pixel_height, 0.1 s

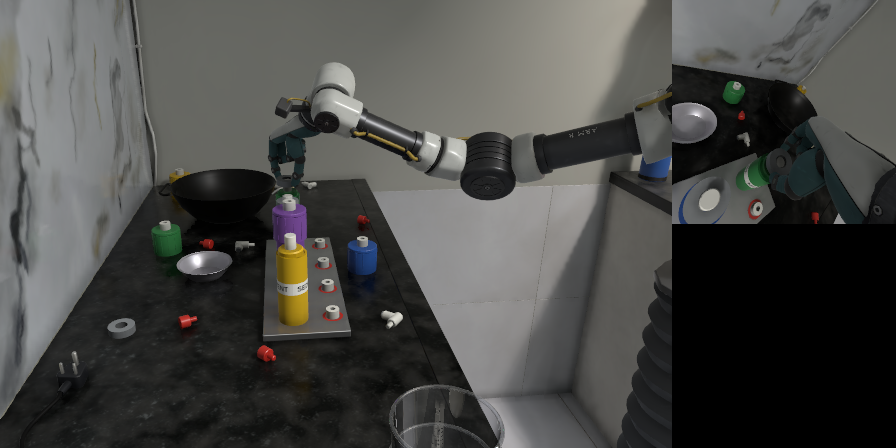R -101 332 1081, -6 100 5, -72 -7 69, 22, tips 15 21 124, 16 70 125, 6 45 63, -10 43 56, -22 42 51. Base. Camera 503, 0 37 93, 100 0 0

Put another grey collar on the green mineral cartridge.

R285180162497500497485t501514498i501487497m500499501r500500500l500500500 B500500500
